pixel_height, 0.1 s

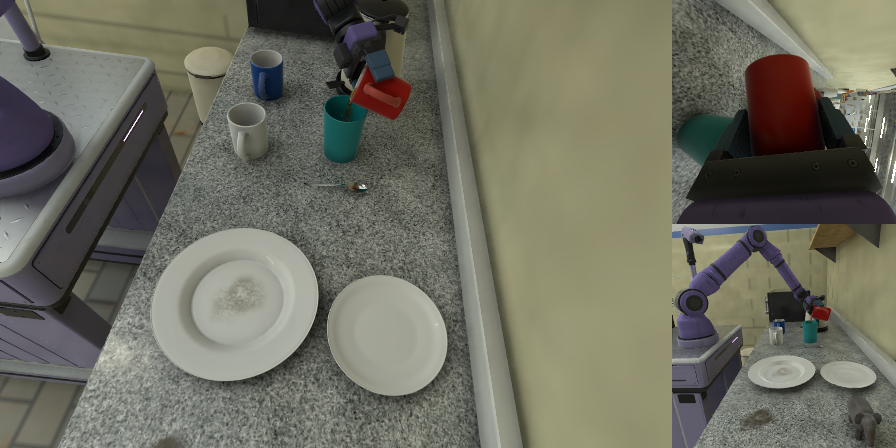R 113 425 634, 44 45 -78, 15 -89 -43, 77. Camera 607, 7 82 58, 100 -9 0

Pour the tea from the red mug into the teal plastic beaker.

R372083184497500486490
